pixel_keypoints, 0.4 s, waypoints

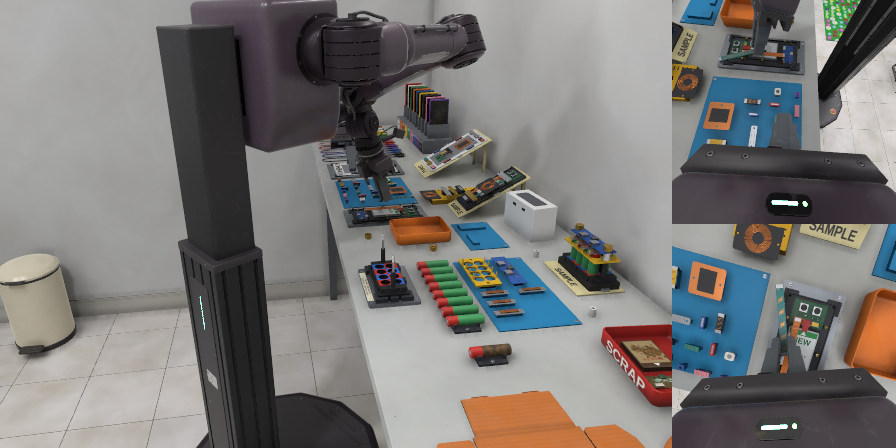R 130 -75 1427, 32 82 48, 44 32 -84, 10. L 48 -166 1565, 9 93 -34, -99 7 -8, 0. Base. Camera 1391, -3 -92 -39

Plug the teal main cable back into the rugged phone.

R519407481535465473537469478 L511359500 B500500499
